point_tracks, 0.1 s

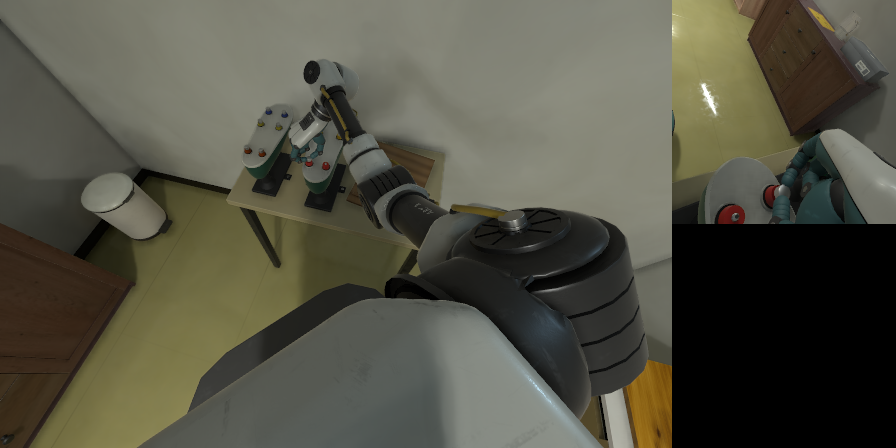R -79 -183 772, 0 48 88, -90 38 -21, 3, tips 18 34 106, 19 58 108, 6 45 63, -10 42 56, -22 41 51. Base. Head -33 61. Camera 785, 0 -48 -88
0: (303.0, 125.5, 0.667)
1: (311.1, 157.5, 0.775)
2: (303.6, 160.2, 0.770)
3: (0.018, 0.034, 0.106)
4: (0.019, 0.058, 0.108)
5: (0.006, 0.045, 0.063)
6: (-0.010, 0.042, 0.056)
7: (-0.022, 0.041, 0.051)
base: (0.000, 0.000, 0.000)
head: (-0.576, 1.067)

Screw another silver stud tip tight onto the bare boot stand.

0: (302.8, 125.6, 0.668)
1: (310.5, 158.2, 0.775)
2: (303.7, 159.8, 0.772)
3: (0.018, 0.038, 0.103)
4: (0.019, 0.053, 0.105)
5: (0.006, 0.044, 0.064)
7: (-0.021, 0.040, 0.052)
